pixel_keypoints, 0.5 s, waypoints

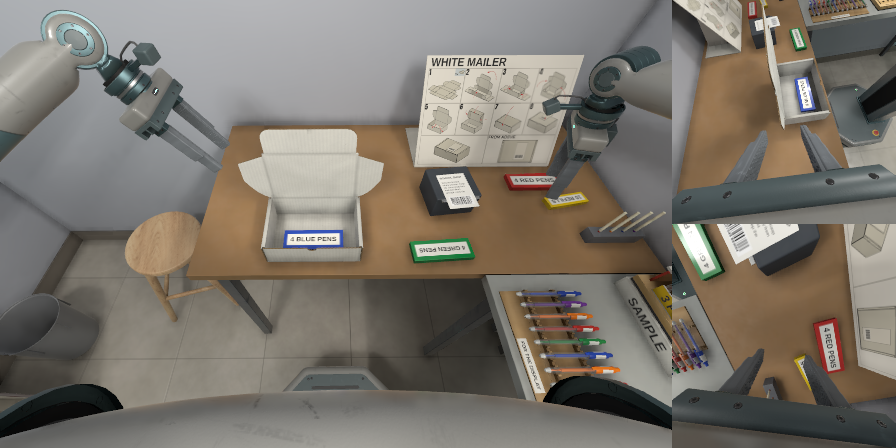R 534 -102 695, 12 63 77, 41 -74 54, 73. L -252 -150 606, 53 47 71, 0 83 -56, 61. Base. Head -1 56. Camera 1420, 0 -56 -83

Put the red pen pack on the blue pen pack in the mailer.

R733343596724420588707380591 L329331501 B500500500
